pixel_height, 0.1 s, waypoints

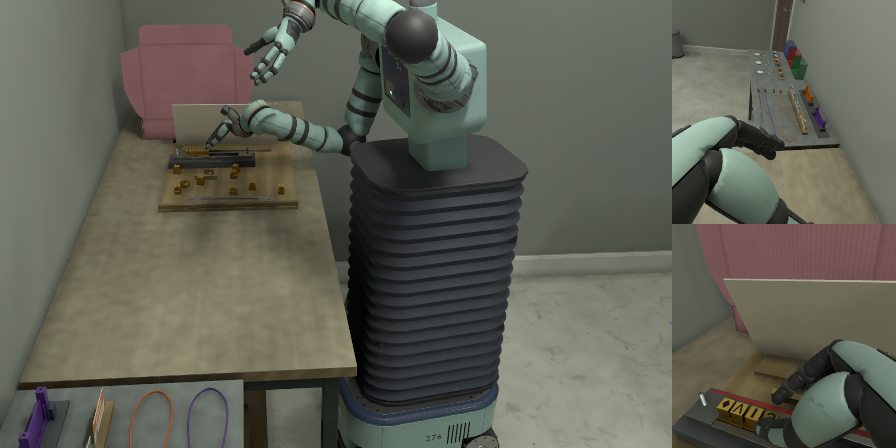R -334 785 1991, -74 67 -9, -12 0 99, 9, tips 14 24 105, 13 53 106, 6 38 53. L -151 402 1439, -78 63 -4, -24 -24 94, 81, tips 13 10 103, 18 -89 104, 3 -89 105. Base. Camera 860, 1 46 89, 100 -2 0

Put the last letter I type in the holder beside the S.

R215137099513467452501t500499500i499502500m500498505 L251063458 B500500500
